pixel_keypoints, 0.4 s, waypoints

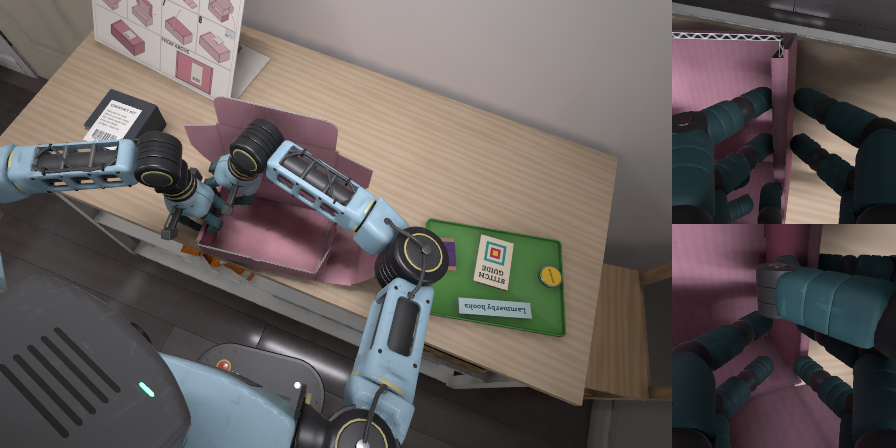R -223 -70 851, -44 25 86, -87 -34 -35, 14, tips 19 -15 131, 19 16 131, -19 15 131, -19 -15 131. L -262 -8 841, 5 41 91, -97 -19 14, 11, tips 19 14 129, 19 -13 129, -19 -13 130, -19 12 129. Base. Camera 862, 6 -38 -92

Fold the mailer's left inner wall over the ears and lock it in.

R406422513399455510389449517t500500500i500480493m500500500r500500500 L334443485351485488371491484t500506502i500493502m500493502r500507503 B500500500
